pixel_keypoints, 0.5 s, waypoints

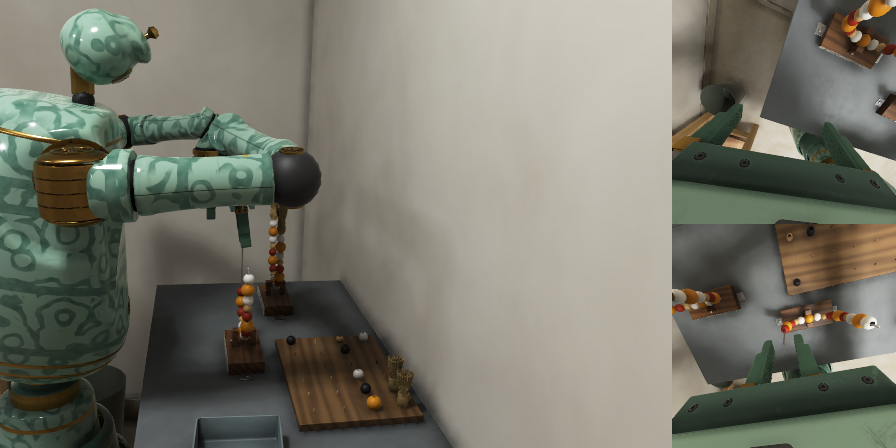R -186 30 1237, 7 96 28, 24 26 -94, 29. L -326 -38 1533, -5 97 25, 36 25 -90, 110. Base. Camera 583, 6 -97 -25

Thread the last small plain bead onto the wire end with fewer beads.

R442462505447540506451551506 L371406499375485500367468500 B500500500
